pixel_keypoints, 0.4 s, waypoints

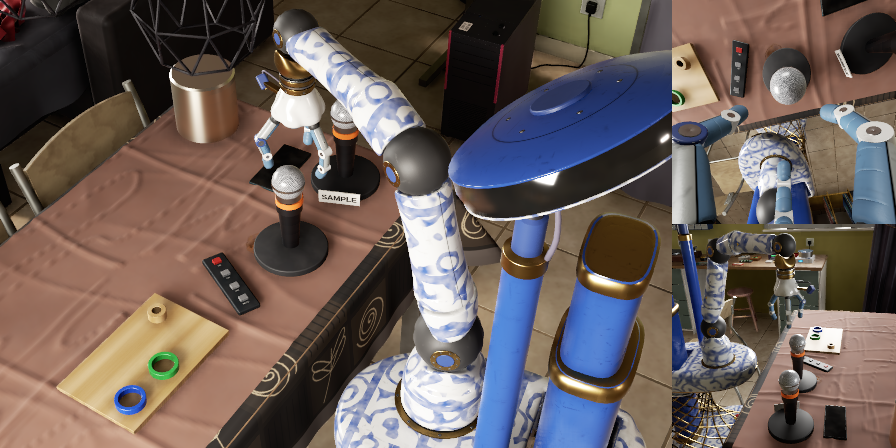R -64 -118 1739, -1 73 68, 97 -16 19, 91, tips 0 -53 147, 47 27 147, -46 27 147. Base. Camera 2109, 0 -73 -68

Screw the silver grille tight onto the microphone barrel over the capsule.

done
